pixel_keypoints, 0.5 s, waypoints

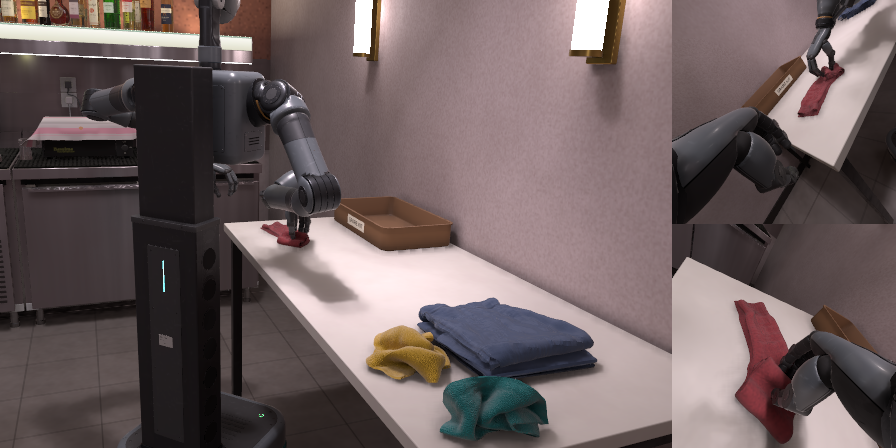R -136 31 1992, -3 95 32, 23 -30 93, 22, tips 17 28 123, 25 65 124, 6 67 124, -14 64 121. L -412 -115 2228, 16 96 22, -98 13 16, 28, tips 17 -25 124, 26 -69 125, 6 -69 124, -15 -69 121. Base. Camera 1367, 4 -97 -25

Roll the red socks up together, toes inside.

R457463497457515506459512496t501515497i499489498m500494500r500495500 L382404500381453501396451500t500500500i500500500m500500500r500500500 B500500500
